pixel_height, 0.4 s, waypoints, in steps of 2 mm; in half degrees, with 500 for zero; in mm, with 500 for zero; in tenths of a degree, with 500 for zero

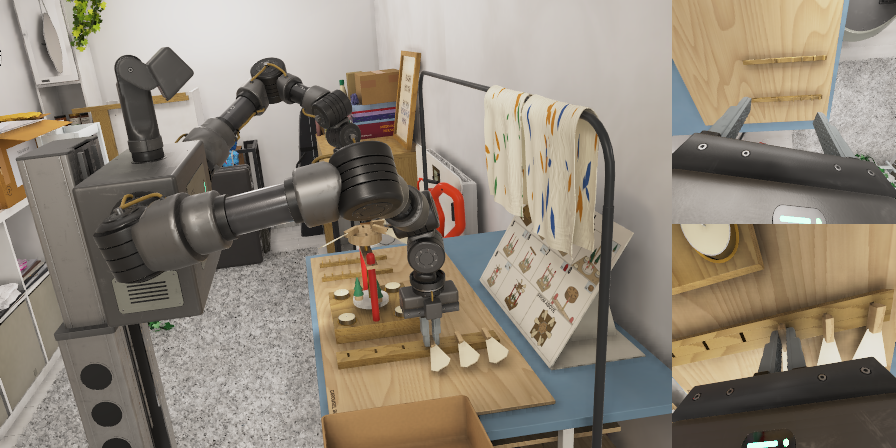R 131 625 1039, 1 100 9, 100 -2 8, 9. L -10 476 1509, 0 100 0, -98 0 20, 88. Base. Camera 1407, -3 32 95, 99 11 0

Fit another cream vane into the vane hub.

R424303429500536505491 L350208466 B500500500
